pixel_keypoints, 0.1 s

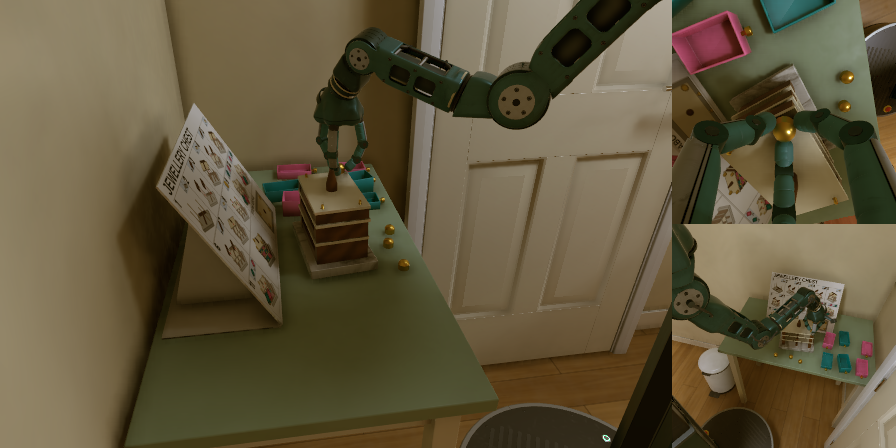R 7 -122 983, 1 87 49, 71 34 -62, 21, tips 0 -18 153, 17 10 153, -17 10 152. Base. Camera 1331, -1 -87 -49

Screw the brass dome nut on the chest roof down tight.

R502326500498409495506413506t500500499i495497500m504498500 B500500500
